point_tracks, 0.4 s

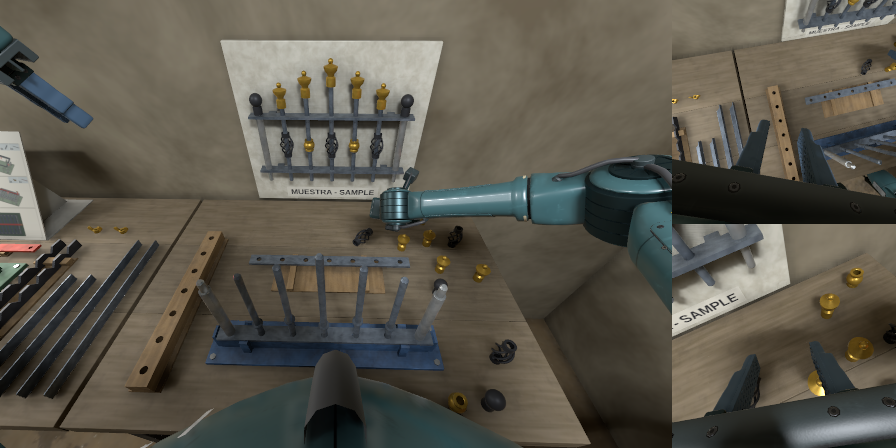R 157 -25 699, 20 4 98, 96 18 -21, 58. L -376 -155 369, 19 39 90, 90 31 -32, 33. Base. Head 0 43. Camera 562, 0 -73 -69
0: (394.5, 210.0, 0.581)
1: (379.1, 211.4, 0.707)
2: (408.5, 216.3, 0.691)
10: (-63.9, 21.1, 0.261)
11: (80.0, 116.6, 0.361)
12: (58.4, 110.1, 0.378)
base: (0.000, 0.000, 0.000)
head: (-0.002, 0.755)

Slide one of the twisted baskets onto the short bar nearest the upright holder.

0: (388.7, 212.7, 0.576)
1: (378.5, 215.1, 0.702)
2: (407.4, 223.2, 0.679)
